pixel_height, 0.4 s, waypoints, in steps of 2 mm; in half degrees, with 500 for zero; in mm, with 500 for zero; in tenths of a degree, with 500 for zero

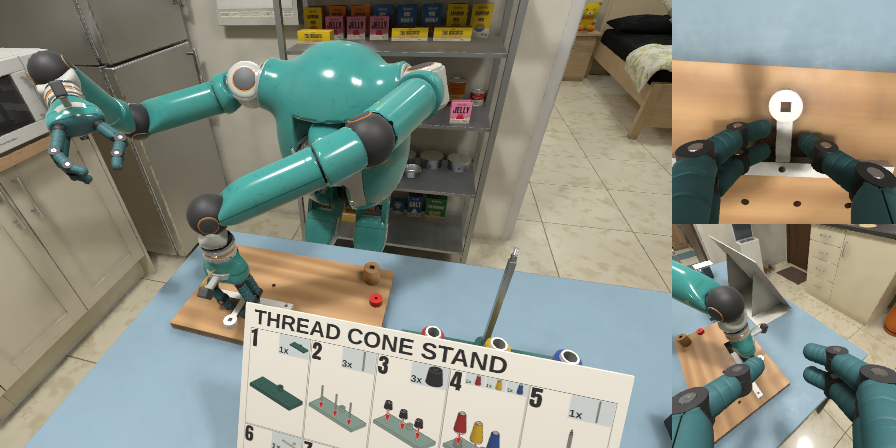R -425 281 564, 51 53 -67, -79 0 -61, 34, tips 0 -26 146, 12 25 147, -12 25 147. L -228 575 495, 0 100 1, -96 -1 28, 24, tips 0 21 145, 12 -19 146, -12 -20 146. Base. Camera 1409, -2 60 80, 100 4 0

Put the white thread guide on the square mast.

R098166564t500500500i500500500m500500500 L237305417500500500488t500493500i500505500m500506500
